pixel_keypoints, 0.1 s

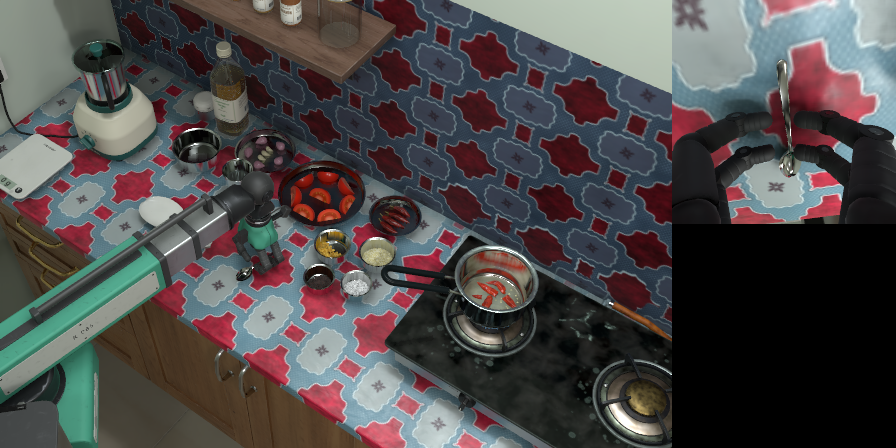R -183 89 2084, -6 68 73, 67 57 -47, 20, tips 19 -18 131, 18 18 131, -18 18 131, -18 -18 131. Camera 2481, 0 -63 -78

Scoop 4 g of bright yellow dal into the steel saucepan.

R423503501417545501429563500t500501500i500500500m500500500r500500500
